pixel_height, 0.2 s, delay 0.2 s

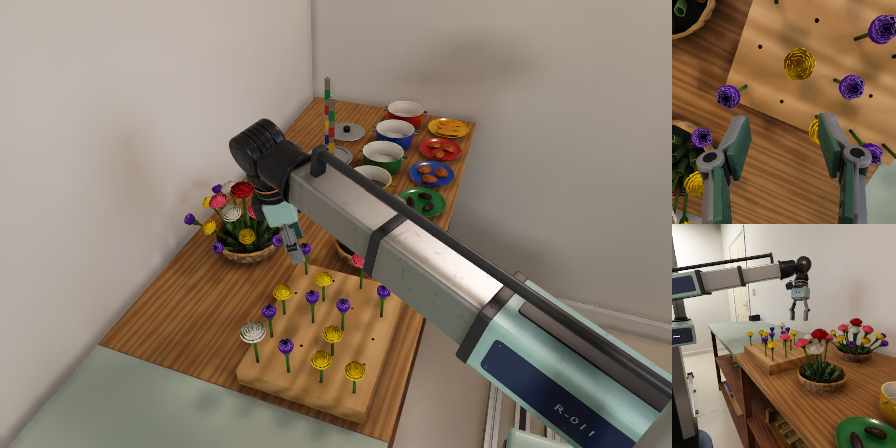R -70 628 698, 22 97 6, 10 4 -99, 55. Camera 773, 1 64 77, 100 -1 0

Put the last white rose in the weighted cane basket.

R265287141495476505500
